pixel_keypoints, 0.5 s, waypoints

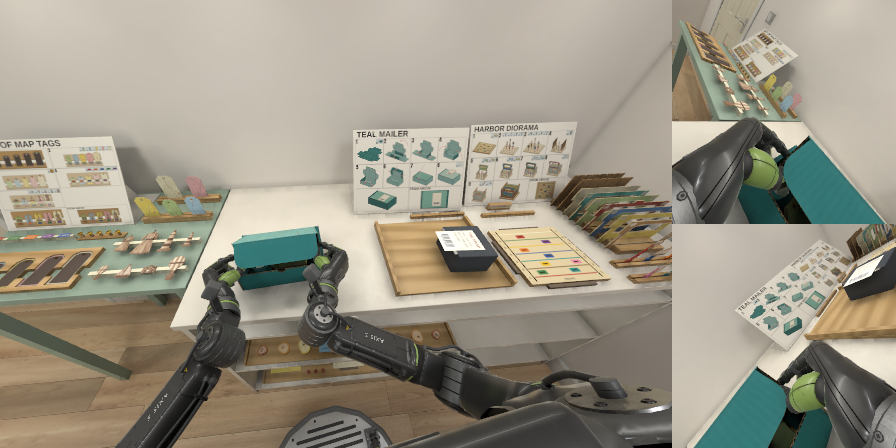R -44 61 608, -50 -41 76, 86 -35 37, 0, tips 16 40 123, 17 52 126, 6 45 63, -10 43 56, -22 42 51. L -248 91 581, 30 -46 84, 95 21 -22, 2, tips 15 -36 124, 17 -61 126, 7 -45 64, -10 -42 56, -22 -41 51. Base. Camera 1405, 0 -73 -69

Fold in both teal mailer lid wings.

R505569504479535505485531505t505536479i509459473m500500500r500500500l501500500 L358609466404560469393555474t499508500i497493498m500501508r500502509l500501507 B500500500
